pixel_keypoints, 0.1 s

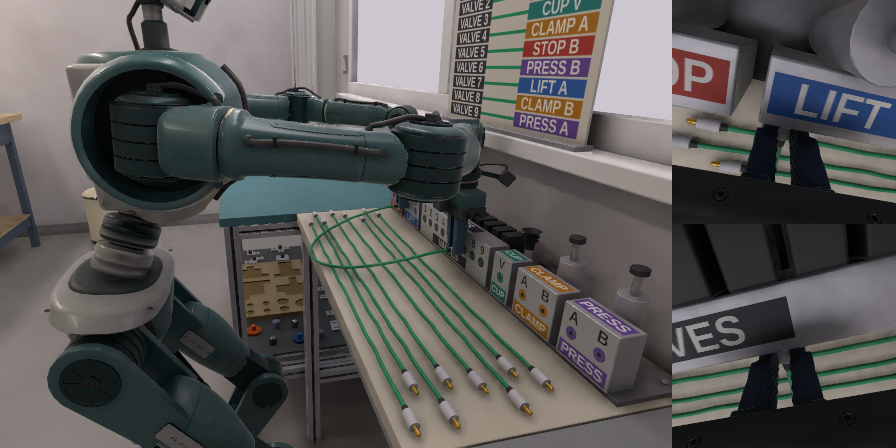R 231 42 834, 3 94 34, 22 33 -92, 12. L 166 -54 1101, 4 94 34, 22 32 -92, 12. Base. Camera 1184, 0 -94 -34

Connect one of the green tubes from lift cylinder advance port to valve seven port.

R627441502620527496626534509 L568397502569468507567465497
